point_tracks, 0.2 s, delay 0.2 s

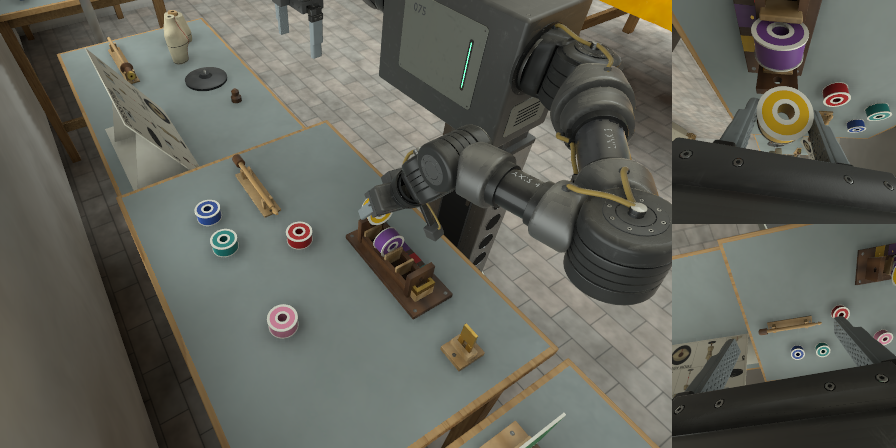R -73 -367 918, 0 67 74, 58 61 -55, 110. L 85 -29 917, -31 23 92, -90 25 -36, 56. Camera 795, 0 -67 -75
0: (294.2, -26.9, 0.829)
1: (281.5, 25.6, 0.954)
2: (316.5, 51.0, 0.883)
10: (404.9, 190.5, 0.806)
11: (360.7, 212.8, 0.903)
12: (394.1, 203.8, 0.931)

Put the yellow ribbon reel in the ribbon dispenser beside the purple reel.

0: (294.1, -26.9, 0.829)
1: (281.4, 25.5, 0.954)
2: (316.4, 51.0, 0.883)
10: (409.2, 203.9, 0.821)
11: (366.0, 220.6, 0.921)
12: (394.8, 206.7, 0.946)
